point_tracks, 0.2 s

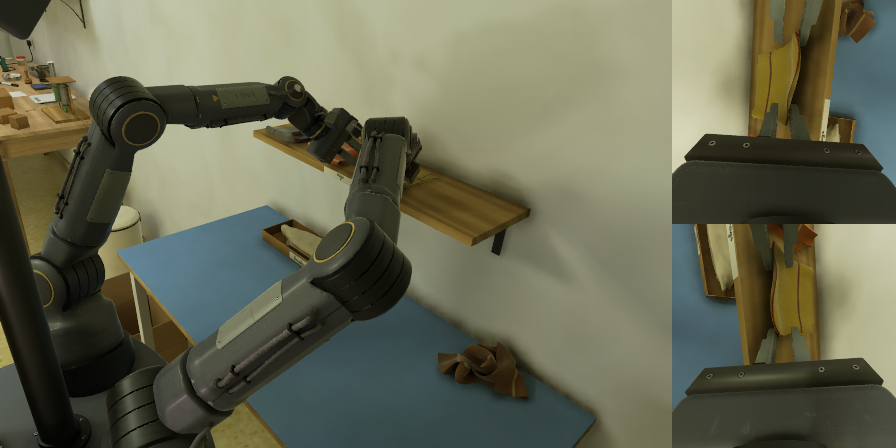R 131 -95 1013, 22 20 96, 55 -84 5, 20. L 62 -137 1081, 74 51 45, -55 84 -5, 16. Base. Camera 784, 6 -88 -48
0: (392.7, 158.0, 0.898)
1: (393.5, 185.0, 1.012)
2: (404.2, 168.6, 1.014)
10: (322.5, 127.9, 1.027)
11: (358.9, 167.3, 1.081)
12: (367.9, 153.5, 1.082)
base: (0.000, 0.000, 0.000)

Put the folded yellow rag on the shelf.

0: (392.5, 157.1, 0.894)
1: (393.3, 184.2, 1.008)
2: (404.0, 167.8, 1.010)
10: (320.9, 127.0, 1.025)
11: (357.0, 167.2, 1.078)
12: (367.0, 151.9, 1.080)
